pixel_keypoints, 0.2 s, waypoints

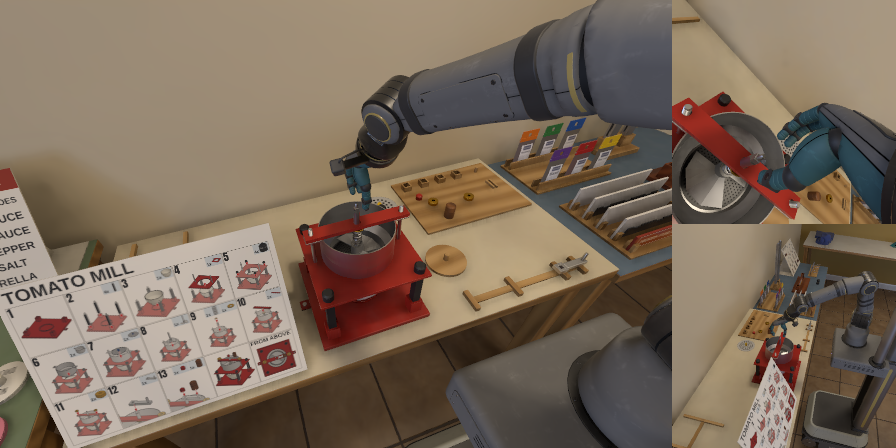R 45 -53 583, 9 77 63, -29 -58 76, 42, tips 13 12 104, 18 66 105, 4 67 106. Base. Camera 1409, -6 -73 -68

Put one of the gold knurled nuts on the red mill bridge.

R520363500530470496517443504t500492501i499510501m500487491
